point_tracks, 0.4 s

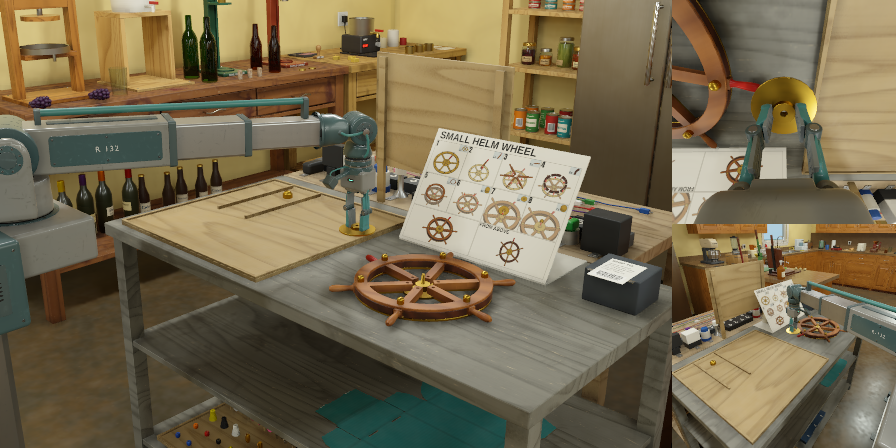R 51 -4 1850, 0 94 34, -74 -23 63, 29. Camera 703, 0 -94 -33
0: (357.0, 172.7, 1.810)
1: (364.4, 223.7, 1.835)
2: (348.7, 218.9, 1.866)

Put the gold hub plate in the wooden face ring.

0: (393.4, 185.7, 1.702)
1: (399.2, 239.1, 1.730)
2: (385.4, 235.0, 1.755)
